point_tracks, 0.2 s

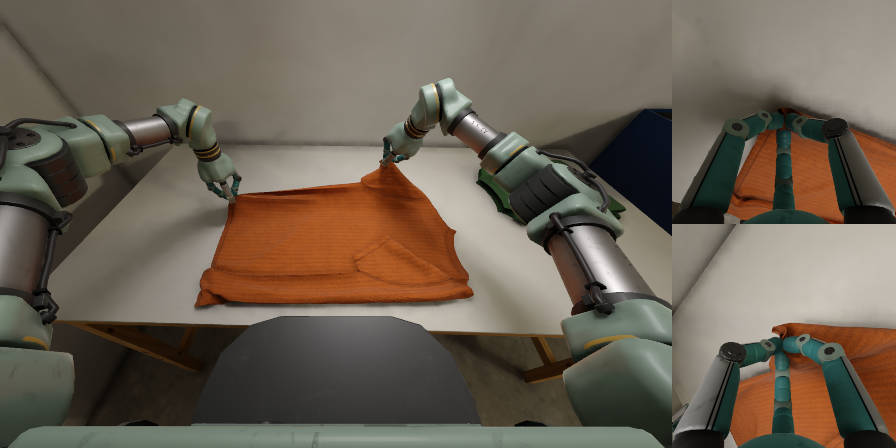R 160 -199 708, -22 23 95, 39 91 -13, 1, tips 0 -9 144, 7 3 144, -8 2 144. L -322 -84 701, 0 61 79, 50 -68 53, 2, tips 0 9 144, 7 -3 144, -9 -6 144. Base. Head 0 48. Camera 1319, 0 -67 -75
0: (407.0, 135.4, 0.594)
1: (385.4, 155.6, 0.709)
2: (388.2, 161.5, 0.706)
3: (0.000, -0.009, 0.144)
4: (0.007, 0.003, 0.144)
5: (-0.008, 0.002, 0.144)
10: (213.7, 163.6, 0.606)
11: (232.8, 193.5, 0.707)
12: (227.4, 198.0, 0.695)
13: (0.000, 0.009, 0.144)
14: (0.007, -0.003, 0.144)
15: (-0.009, -0.006, 0.144)
base: (0.000, 0.000, 0.000)
head: (0.001, 0.836)

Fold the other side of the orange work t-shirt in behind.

0: (410.7, 133.4, 0.561)
1: (386.8, 153.7, 0.677)
2: (391.7, 163.6, 0.672)
3: (0.000, 0.008, 0.133)
4: (-0.016, -0.009, 0.126)
5: (0.015, -0.009, 0.127)
10: (211.0, 163.5, 0.594)
11: (232.1, 192.5, 0.698)
12: (224.4, 199.0, 0.682)
13: (0.000, -0.008, 0.133)
14: (-0.014, 0.008, 0.127)
15: (0.014, 0.008, 0.127)
head: (-0.001, 0.836)
